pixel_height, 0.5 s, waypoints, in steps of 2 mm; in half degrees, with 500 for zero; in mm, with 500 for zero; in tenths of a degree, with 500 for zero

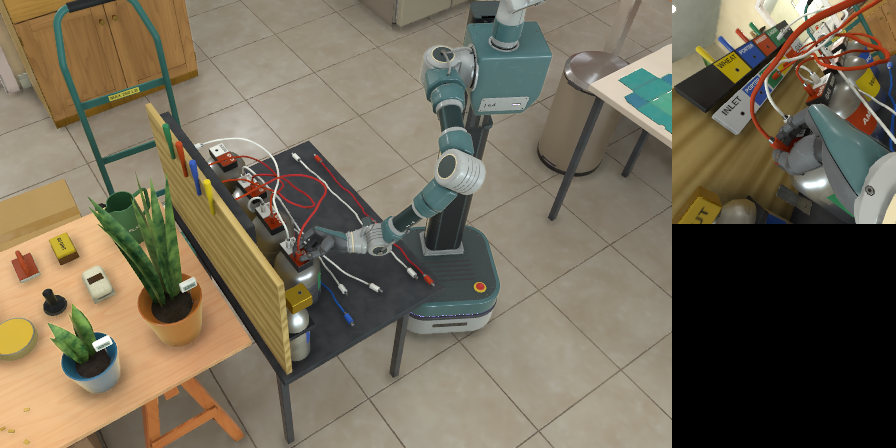R -86 1418 1066, -74 11 -66, -67 -6 74, 11, tips 17 34 124, 23 60 125, 7 59 125, -10 43 56, -22 42 51. Base. Camera 2334, 1 77 64, 100 -1 0

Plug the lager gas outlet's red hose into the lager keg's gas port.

R300254458500500499505t500497500i500503500m500502500r500500500l501500500
